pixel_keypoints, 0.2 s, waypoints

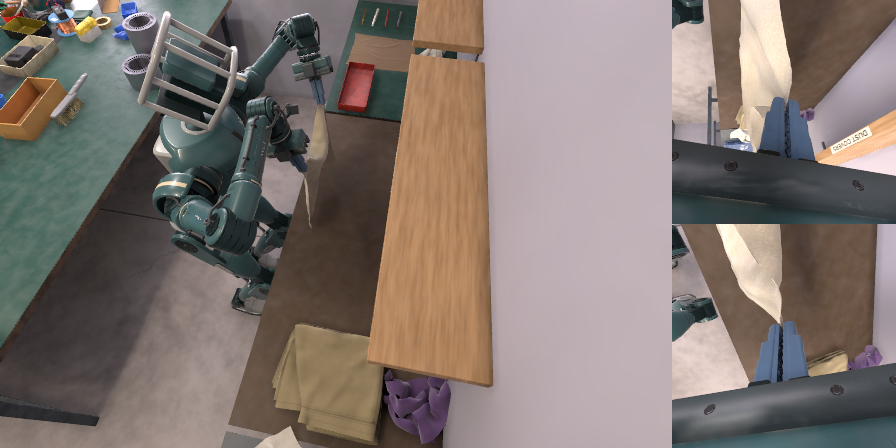R -95 -158 1025, 37 50 78, 92 -5 -40, 2. L -48 -382 1146, 23 87 44, 95 -9 -31, 2. Base. Camera 1929, 0 -53 -85

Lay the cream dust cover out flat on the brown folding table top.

R443367498459414497469412493 L474259507487318504479320508 B500500500
